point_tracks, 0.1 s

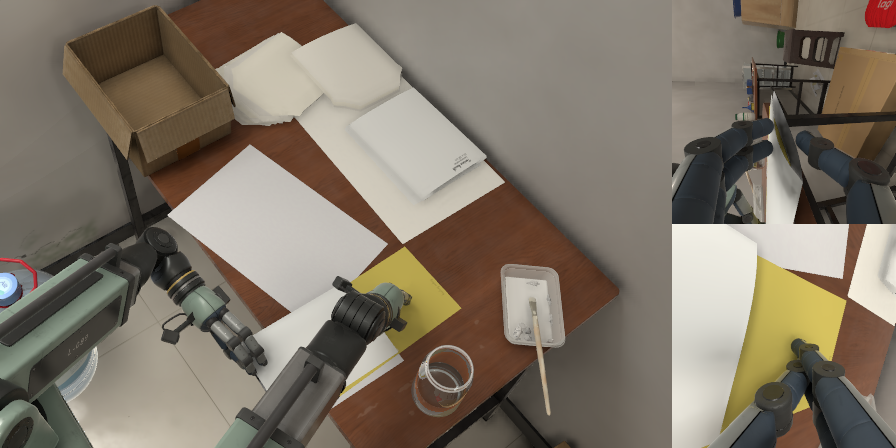R 97 137 1279, 28 3 96, 50 -86 -12, 0, tips 0 21 144, 12 15 157, -12 14 156. L -134 223 1212, 67 73 -12, -24 37 90, 20, tips 0 20 145, 12 -18 147, -12 -18 147. Camera 1155, 8 -53 -84
0: (377.1, 310.2, 1.164)
1: (389.9, 309.4, 1.280)
2: (396.0, 299.3, 1.278)
3: (0.000, 0.021, 0.144)
4: (0.012, 0.015, 0.157)
5: (-0.012, 0.014, 0.156)
10: (202.0, 306.7, 1.226)
11: (249.1, 365.4, 1.230)
12: (252.7, 360.3, 1.194)
13: (0.000, 0.020, 0.145)
14: (0.012, -0.018, 0.147)
15: (-0.012, -0.018, 0.147)

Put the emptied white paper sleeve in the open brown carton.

0: (378.0, 310.8, 1.168)
1: (390.2, 311.0, 1.285)
2: (396.3, 300.9, 1.283)
3: (0.000, 0.035, 0.134)
4: (0.012, -0.026, 0.141)
5: (-0.012, -0.025, 0.140)
10: (202.7, 307.1, 1.226)
11: (250.0, 365.3, 1.227)
12: (253.0, 361.2, 1.197)
13: (0.000, 0.016, 0.145)
14: (0.012, -0.013, 0.147)
15: (-0.012, -0.013, 0.147)
